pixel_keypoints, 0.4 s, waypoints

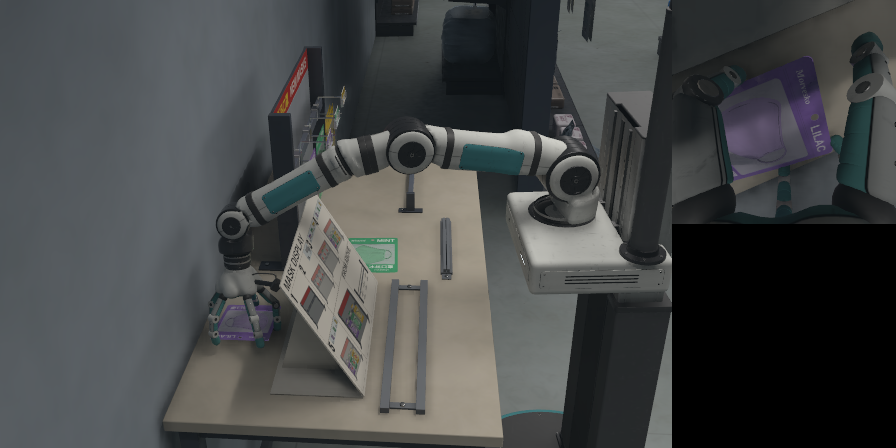R -210 235 1744, 4 96 29, -99 8 -14, 133, tips 0 -77 147, 102 -33 138, 43 59 146, -43 59 147, -112 -36 129. Base. Camera 1057, -5 -88 -48

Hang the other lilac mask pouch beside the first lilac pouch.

R403563497437637493373644493t500501500i505498497m498498500r501499500l504501503
